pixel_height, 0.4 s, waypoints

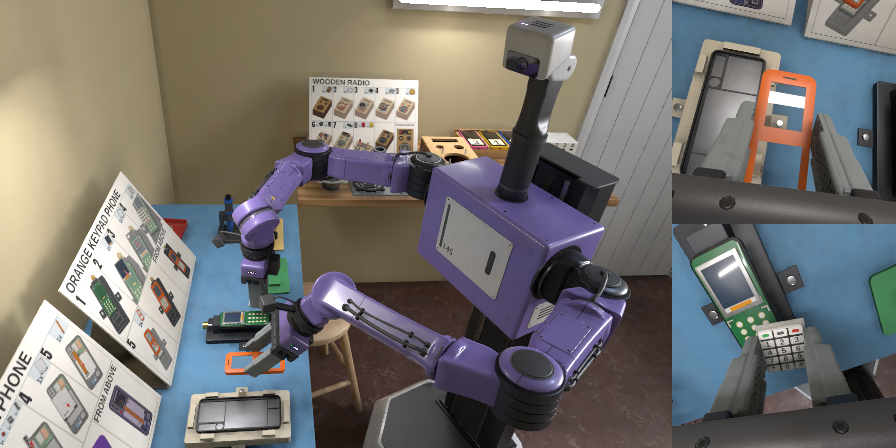R -122 762 827, 1 100 0, 12 0 99, 34. L -106 741 634, -68 73 -7, -10 0 99, 47. Base. Camera 848, 4 56 83, 100 -7 0

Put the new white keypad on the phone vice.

R255311061499474501497 L253357107500500500491 B500500500
